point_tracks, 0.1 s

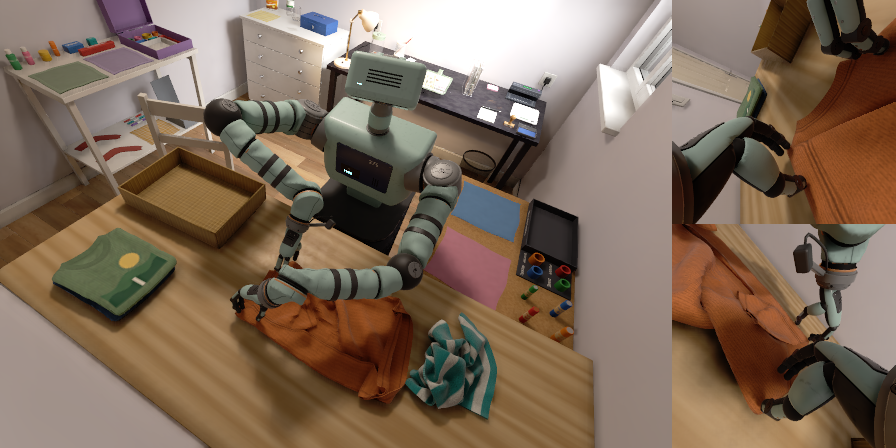R -131 114 897, -12 65 75, -48 62 -62, 39, tips 13 14 104, 18 65 106, 3 65 105. L -215 220 792, -25 79 55, 88 43 -21, 39, tips 12 -14 104, 18 -65 105, 4 -65 105. Base. Camera 794, 12 -65 -75
0: (289.1, 237.1, 0.807)
1: (294.5, 256.1, 0.915)
2: (282.6, 270.6, 0.879)
3: (0.013, 0.014, 0.104)
4: (0.018, 0.065, 0.106)
5: (0.003, 0.065, 0.105)
10: (254.3, 277.5, 0.725)
11: (258.7, 316.9, 0.785)
12: (239.3, 305.4, 0.798)
13: (0.012, -0.014, 0.104)
14: (0.018, -0.065, 0.105)
15: (0.004, -0.065, 0.105)
base: (0.000, 0.000, 0.000)

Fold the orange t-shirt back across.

0: (287.7, 239.4, 0.812)
1: (293.2, 258.0, 0.920)
2: (281.2, 272.6, 0.884)
3: (0.012, 0.014, 0.104)
5: (0.003, 0.064, 0.105)
10: (254.7, 280.6, 0.731)
11: (259.0, 319.5, 0.791)
12: (239.7, 308.1, 0.804)
13: (0.012, -0.013, 0.104)
